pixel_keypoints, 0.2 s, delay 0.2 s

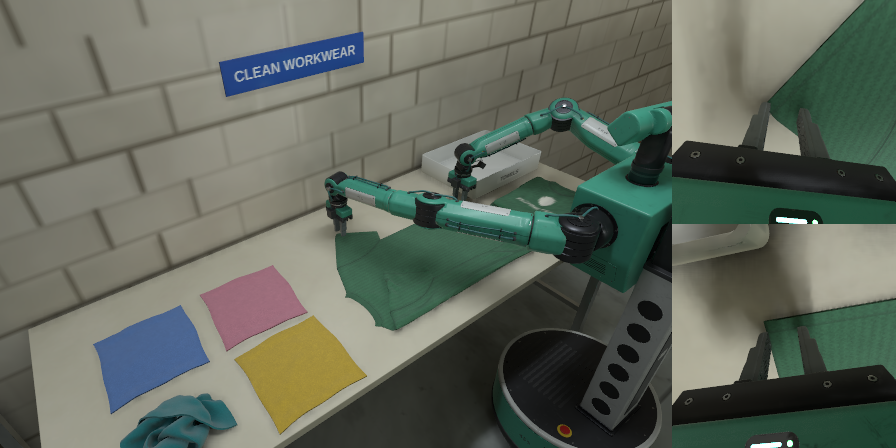R 510 -98 1805, 4 82 57, 56 45 -69, 31. L 17 25 1678, 6 82 57, 56 45 -69, 32. Base. Camera 1025, -5 -81 -58

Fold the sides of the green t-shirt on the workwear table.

R624431506 L502476505
